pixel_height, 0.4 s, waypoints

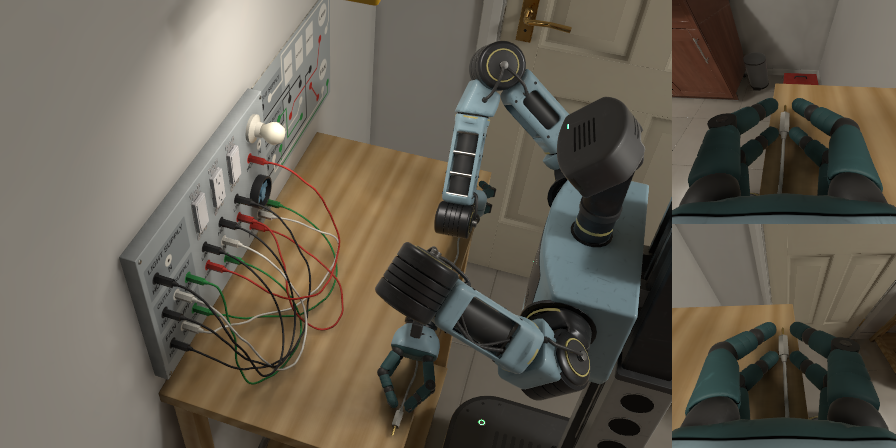R 312 1133 1218, 34 43 84, 93 0 -38, 13, tips 19 -15 131, 19 14 131, -19 14 130, -19 -14 130. L 118 1131 683, -27 42 -87, -95 0 30, 13, tips 19 16 131, 19 -14 130, -19 -14 131, -19 14 131. Base. Camera 1169, 0 71 70, 100 0 0

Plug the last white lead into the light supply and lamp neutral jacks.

R472194024501500500489t500508501i500494501m500494501r500506501 L401404026499500501490t500493501i500506501m500504501r500493501 B500500500
